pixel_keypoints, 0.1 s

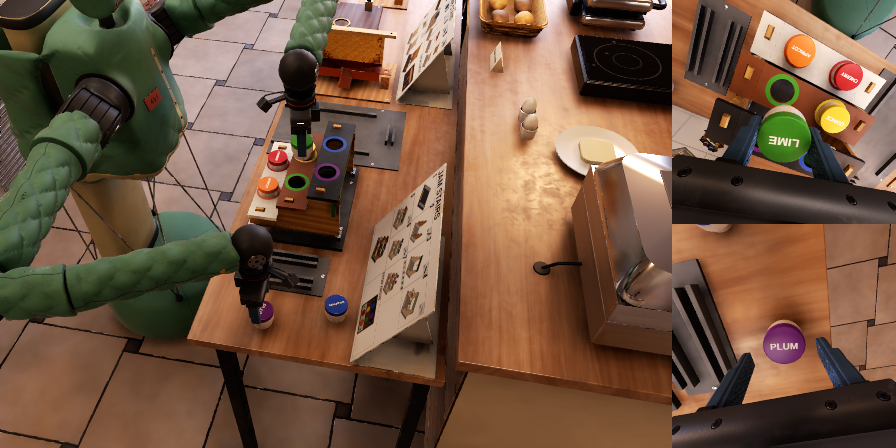R -173 181 1272, -2 66 75, -14 74 -65, 75. L -84 -198 1370, -1 66 75, -5 -75 66, 54. Base. Camera 1150, 2 -66 -75

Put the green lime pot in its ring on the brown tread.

R419570500 L458334511462379508457405512
